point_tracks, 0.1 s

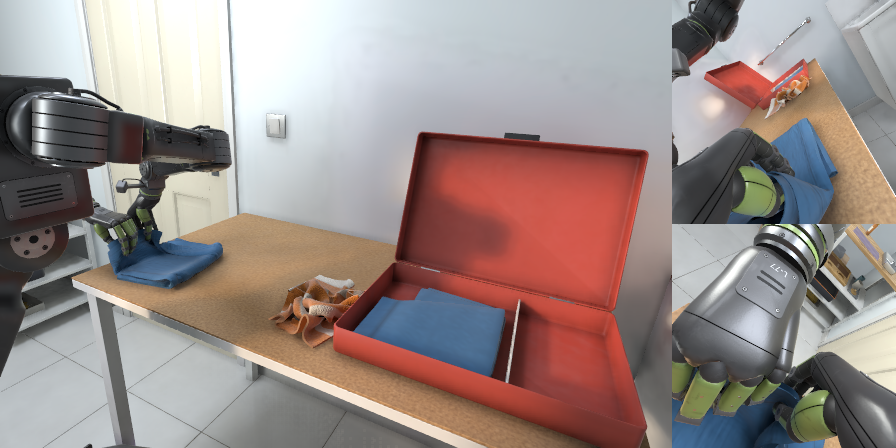R -562 40 1167, 19 95 26, -89 5 46, 0, tips 17 46 121, 22 61 126, 4 58 124, -12 54 121, -27 56 109. L -584 75 1074, 33 92 22, -91 26 31, 0, tips 14 -47 121, 21 -59 126, 4 -57 125, -13 -52 122, -27 -53 109. Base. Camera 501, 4 -94 -33
0: (133.5, 197.8, 1.136)
1: (148.8, 236.4, 1.163)
2: (144.3, 236.7, 1.172)
3: (0.017, 0.046, 0.121)
4: (0.022, 0.061, 0.126)
5: (0.004, 0.058, 0.124)
6: (-0.012, 0.054, 0.121)
7: (-0.027, 0.056, 0.109)
10: (101.8, 210.0, 1.048)
11: (119.3, 251.3, 1.077)
12: (124.7, 249.6, 1.070)
13: (0.014, -0.047, 0.121)
14: (0.021, -0.059, 0.126)
15: (0.004, -0.057, 0.125)
16: (-0.013, -0.052, 0.122)
17: (-0.027, -0.053, 0.109)
base: (0.000, 0.000, 0.000)

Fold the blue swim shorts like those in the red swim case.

0: (131.7, 200.8, 1.141)
1: (147.7, 239.1, 1.166)
2: (143.3, 239.4, 1.176)
3: (0.018, 0.065, 0.112)
4: (0.020, 0.044, 0.119)
5: (0.004, 0.052, 0.122)
6: (-0.012, 0.055, 0.121)
10: (99.9, 213.3, 1.052)
11: (118.2, 254.2, 1.081)
12: (123.5, 252.4, 1.074)
13: (0.018, -0.067, 0.111)
14: (0.020, -0.041, 0.119)
15: (0.005, -0.049, 0.122)
